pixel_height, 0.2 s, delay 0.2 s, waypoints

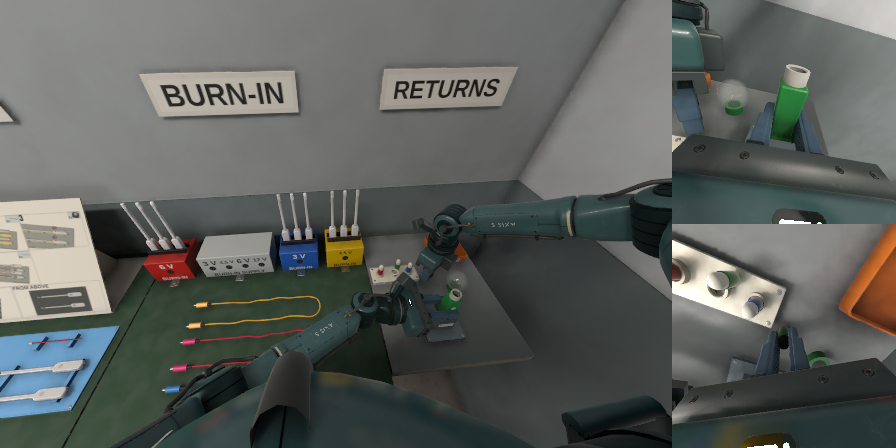R 262 563 404, 0 100 0, 76 0 65, 13. L 265 516 281, 98 15 11, 11 0 -99, 27. Base. Camera 592, 0 67 74, 100 0 0

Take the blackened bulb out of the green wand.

R427273036500500500515 L448306076501501501495 B500500500
